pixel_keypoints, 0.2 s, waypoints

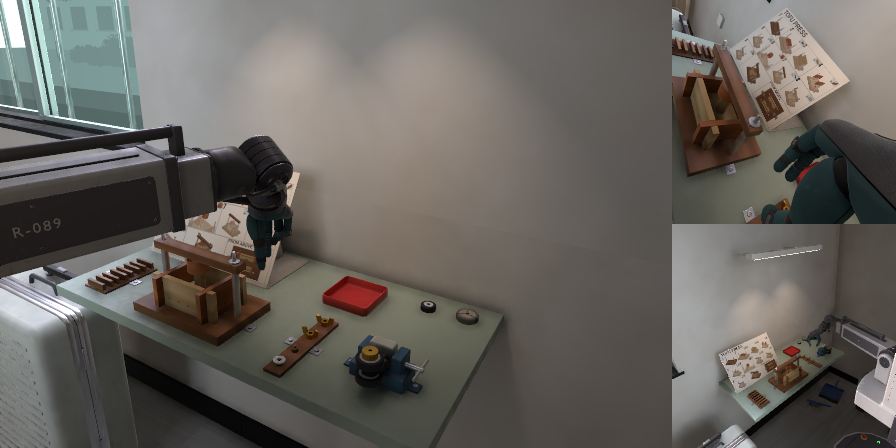R -135 59 902, -3 93 36, -8 -36 93, 34, tips 15 23 122, 24 72 122, 6 72 122, -8 31 79, -18 32 70. Base. Camera 597, 2 -93 -36

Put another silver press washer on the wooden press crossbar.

R433500497435600499433582493t500500500i500501500m500500500r500500500l500500500 B500500500
